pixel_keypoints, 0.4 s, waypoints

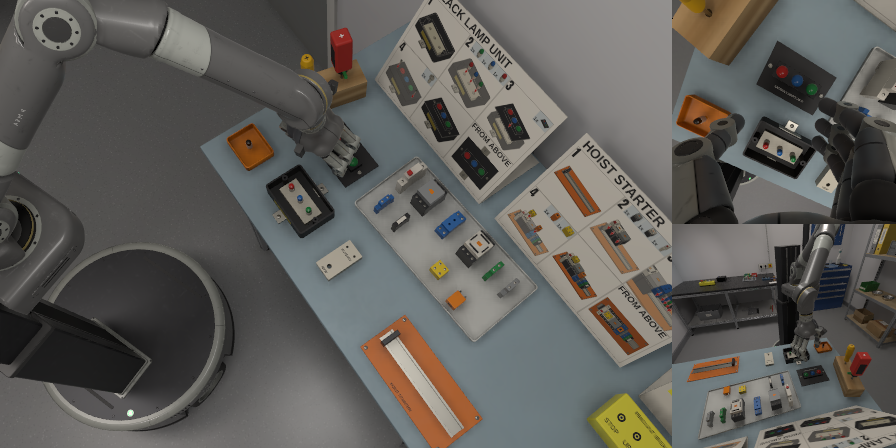R -33 -171 1287, 9 17 98, 88 45 -16, 97, tips 0 -67 176, 30 53 178, 0 54 178, -30 54 178. Camera 1287, 0 -33 -94

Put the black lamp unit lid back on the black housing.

R493342515475373506512375520t500517500i500483500m500482500r500482500
